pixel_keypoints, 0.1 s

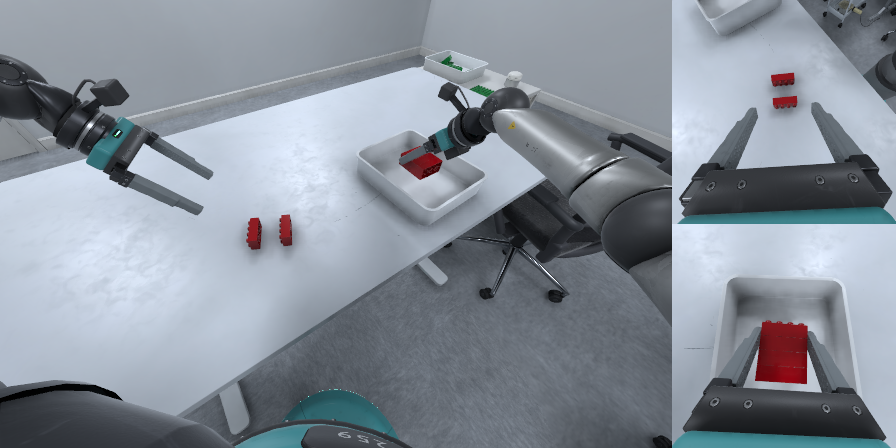R 198 -171 630, -34 6 94, 85 -40 34, 63. L -238 -61 442, 64 43 64, 12 76 -64, 80. Camera 454, 0 -64 -77

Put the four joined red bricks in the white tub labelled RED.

R610385539564416536586403529
